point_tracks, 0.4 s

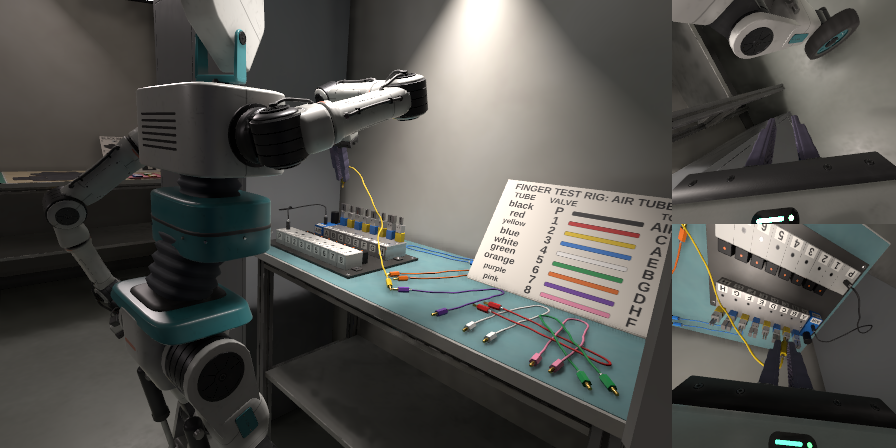R 21 -149 1234, 16 78 61, -82 -24 52, 12. L -555 403 1268, 44 81 39, -83 53 -18, 30. Base. Camera 1207, 5 -98 -21
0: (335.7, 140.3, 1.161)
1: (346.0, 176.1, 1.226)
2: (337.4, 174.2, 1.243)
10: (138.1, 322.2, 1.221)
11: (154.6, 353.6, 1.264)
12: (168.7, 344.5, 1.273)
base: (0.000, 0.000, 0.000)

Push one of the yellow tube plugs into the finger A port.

0: (332.0, 167.9, 1.222)
1: (341.9, 197.8, 1.299)
2: (336.4, 197.0, 1.307)
10: (138.1, 322.2, 1.221)
11: (154.6, 353.5, 1.264)
12: (168.7, 344.4, 1.273)
